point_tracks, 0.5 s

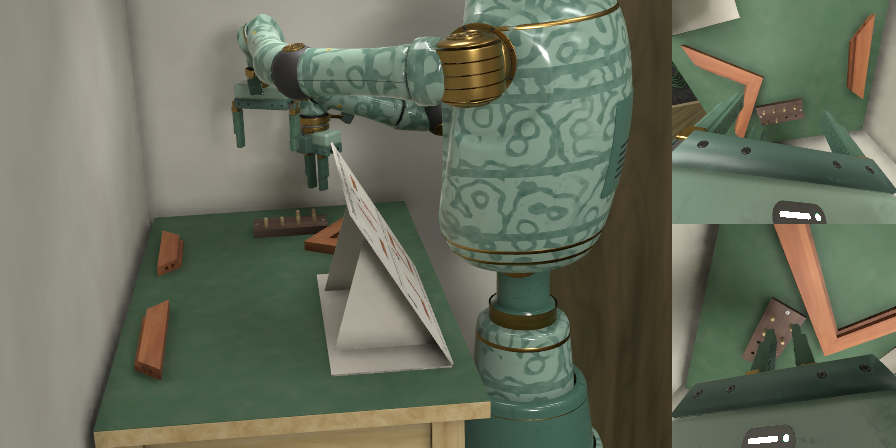R -39 -88 2266, 5 94 33, 73 19 -65, 22. L -137 -162 2092, 4 94 33, -94 -8 34, 106. Base. Camera 765, -5 -94 -33
0: (313.7, 128.4, 2.227)
1: (309.7, 180.8, 2.280)
2: (323.9, 184.0, 2.252)
10: (262.7, 82.4, 2.052)
11: (237.8, 140.1, 2.114)
12: (295.8, 143.4, 2.071)
base: (0.000, 0.000, 0.000)

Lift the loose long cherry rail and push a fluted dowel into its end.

0: (311.8, 132.2, 2.219)
1: (301.6, 183.7, 2.273)
2: (318.7, 187.4, 2.255)
10: (253.6, 87.3, 2.024)
11: (226.0, 147.9, 2.069)
12: (289.4, 146.9, 2.058)
